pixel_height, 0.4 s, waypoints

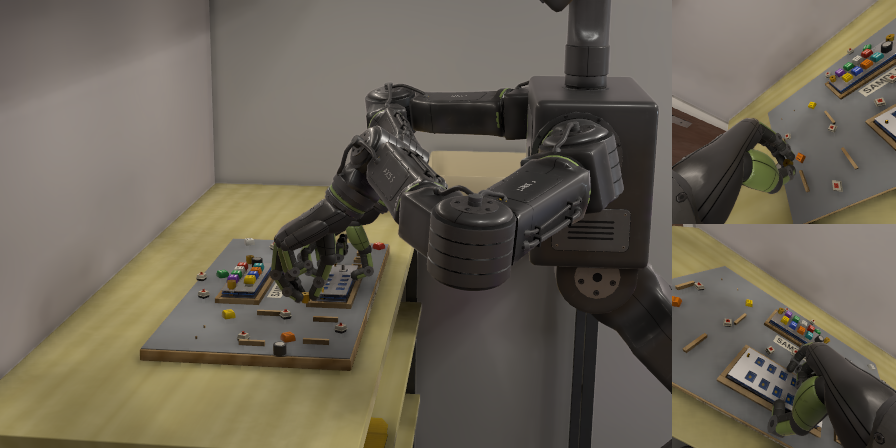R 0 548 1708, 0 99 -16, -99 1 11, 28, tips 17 17 107, 16 77 108, 6 45 64, -10 43 56, -22 42 51. L -44 489 1481, 0 100 0, 100 0 -9, 4, tips 16 -36 124, 24 -54 126, 7 -56 125, -10 -43 56, -22 -41 51. Base. Camera 581, 0 26 97, 100 0 0

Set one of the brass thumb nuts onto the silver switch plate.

R336275043500500500512t498492508i499509510m500498510r500497509l501498508 L305290092500500500496t501489497i499506498m500506497r500500500l500500500 B500500500
